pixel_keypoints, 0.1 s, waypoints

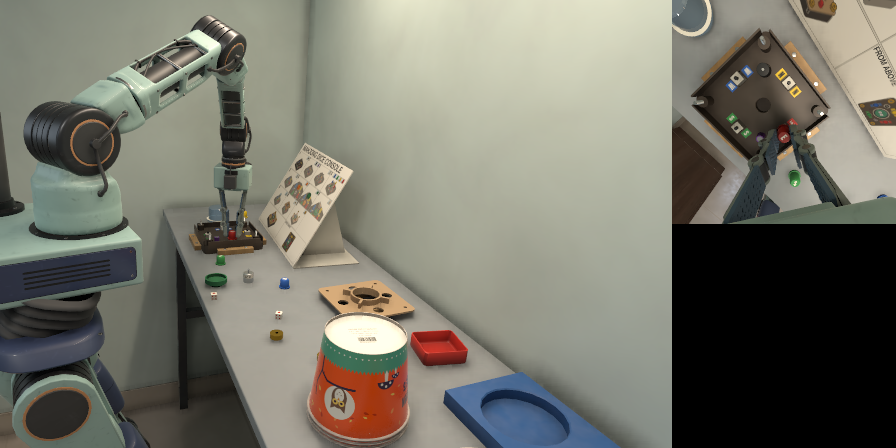R -293 14 1462, -7 95 31, 100 7 1, 21. Base. Camera 543, 7 -95 -31

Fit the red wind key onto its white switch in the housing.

R397445500387506500406507500 B500500500
